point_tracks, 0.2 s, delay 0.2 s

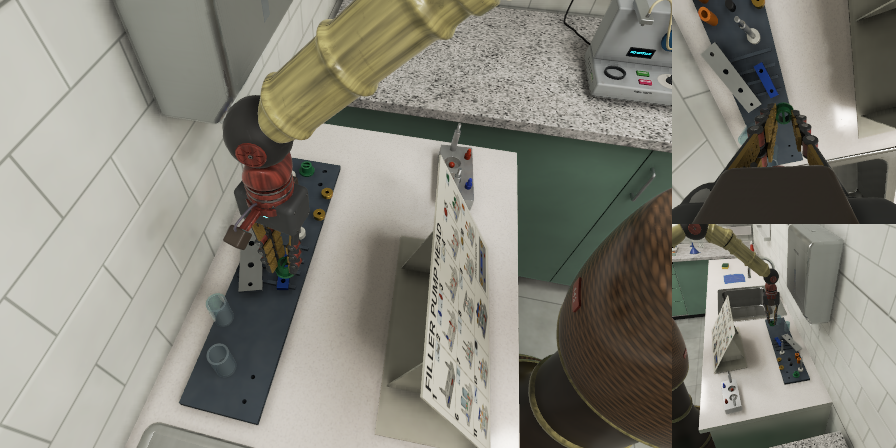R -86 60 726, 1 60 80, 90 34 -26, 23. Base. Camera 779, -1 -59 -81
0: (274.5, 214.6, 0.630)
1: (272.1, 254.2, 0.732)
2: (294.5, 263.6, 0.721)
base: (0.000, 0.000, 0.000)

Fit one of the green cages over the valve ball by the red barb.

0: (325.6, 173.7, 0.678)
1: (318.4, 217.1, 0.779)
2: (337.7, 223.2, 0.770)
